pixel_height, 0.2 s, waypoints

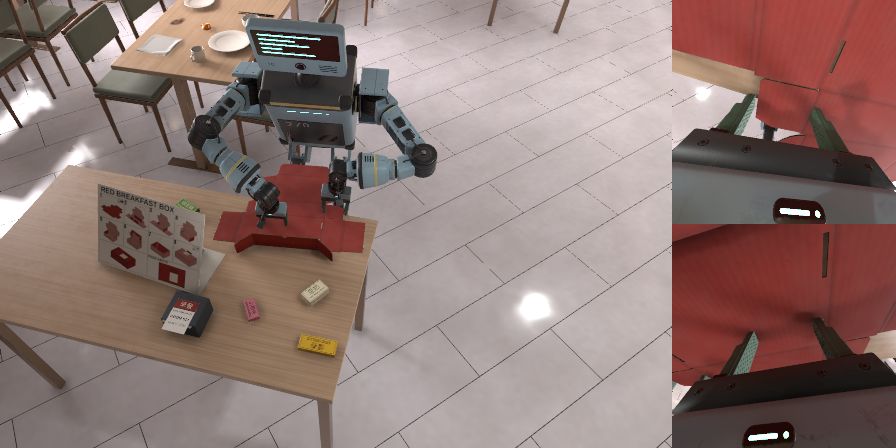R -241 1393 1221, 2 97 24, -100 -1 10, 78. L -9 1395 1282, -6 100 0, -99 -6 10, 77. Base. Camera 1410, 0 76 66, 100 0 0

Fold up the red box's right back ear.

R274223002501501504502 L333210012500501501499 B500500500
